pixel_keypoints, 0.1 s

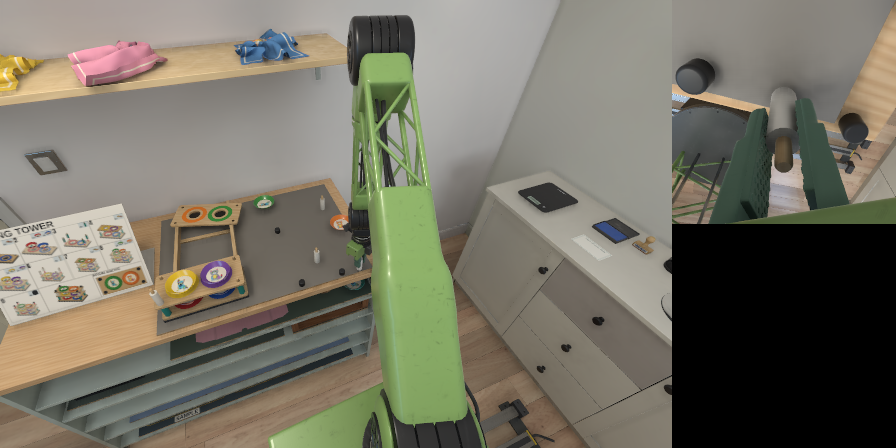R 87 147 1122, 0 72 69, 62 -54 56, 19. Base. Camera 921, 0 -72 -69

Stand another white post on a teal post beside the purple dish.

R524521492519559495525551490 B500500500
